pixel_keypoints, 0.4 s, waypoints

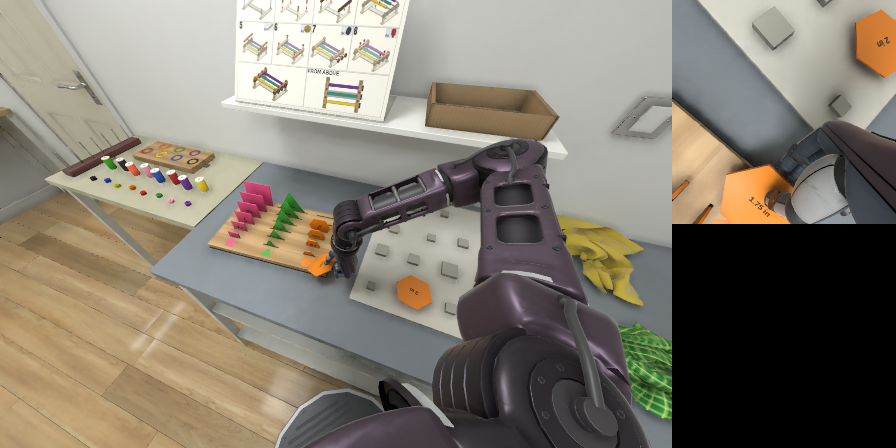R -15 108 594, -65 36 67, 70 62 35, 0, tips 13 30 103, 19 42 104, 6 41 104, -8 34 48, -18 34 43. Base. Head -28 47. Camera 557, 0 -68 -73

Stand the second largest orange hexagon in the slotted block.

R524528464t500514495i499496498m499493496r500500500l500501500 B500500500 E500500
